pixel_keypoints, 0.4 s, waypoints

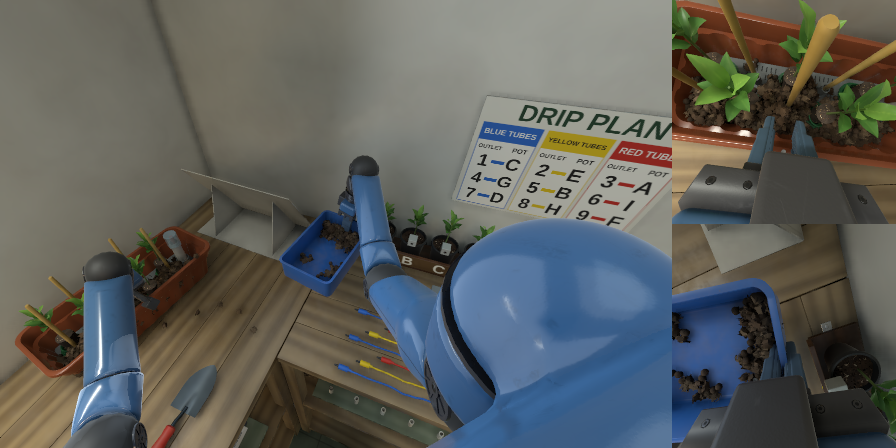R 36 6 931, -17 67 72, 51 -56 65, 8. L -551 196 753, -43 46 77, 49 -60 63, 26. Base. Camera 804, 0 -73 -68

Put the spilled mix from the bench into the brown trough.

R518459499509503502511499495 L303581496324591506303609507 B500500500
